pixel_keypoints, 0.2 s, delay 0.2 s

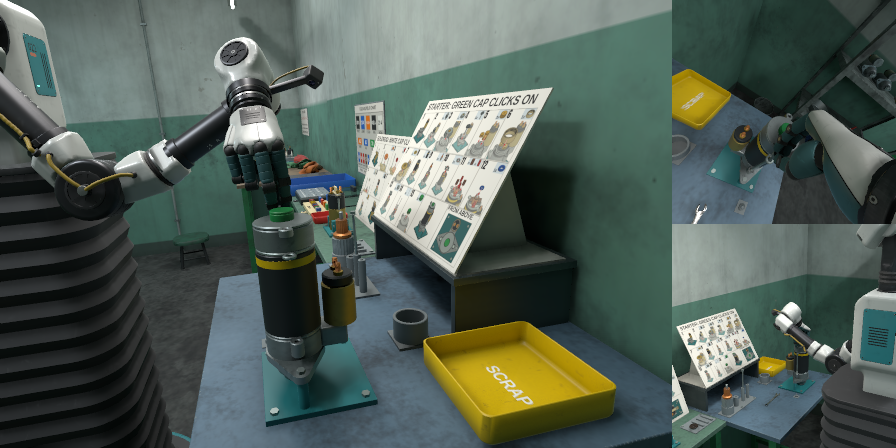R -79 -29 572, 15 97 22, 16 19 -97, 1, tips 15 37 124, 24 52 124, 6 54 124, -10 40 62, -21 39 56. Base. Camera 361, -7 -96 -25

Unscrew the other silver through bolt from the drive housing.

R425335495437469487445468504t501510497i499497499m500499499r500500496l500501496 B500500500
